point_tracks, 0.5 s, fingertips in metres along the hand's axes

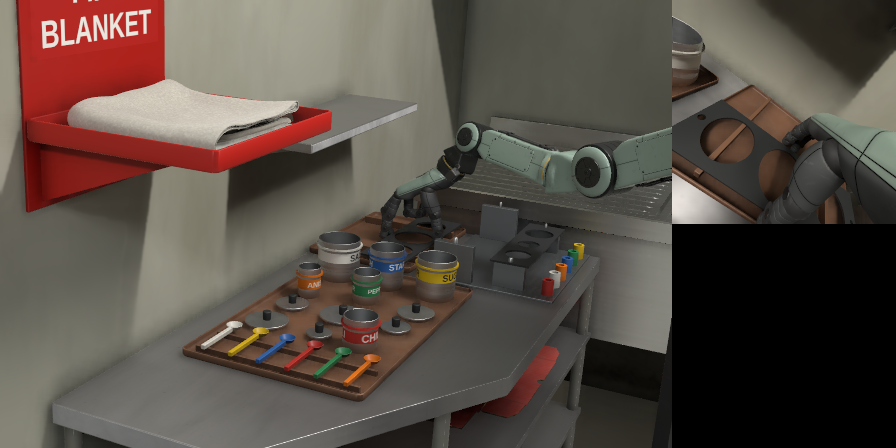R 170 25 2252, -4 95 30, -88 -18 44, 106, tips 19 -6 149, 31 122 150, 8 115 150, -13 48 80. Base. Camera 716, 5 -95 -30
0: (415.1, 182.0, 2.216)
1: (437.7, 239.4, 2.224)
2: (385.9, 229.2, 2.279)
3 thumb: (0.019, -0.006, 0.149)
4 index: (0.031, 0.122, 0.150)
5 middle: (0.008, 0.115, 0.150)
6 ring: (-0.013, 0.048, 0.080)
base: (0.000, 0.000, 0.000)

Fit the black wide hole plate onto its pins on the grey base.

0: (415.9, 172.6, 2.210)
1: (434.1, 229.4, 2.223)
2: (390.6, 220.9, 2.268)
3 thumb: (0.020, 0.011, 0.151)
4 index: (0.030, 0.114, 0.152)
5 middle: (0.008, 0.106, 0.150)
6 ring: (-0.013, 0.049, 0.073)
base: (0.000, 0.000, 0.001)
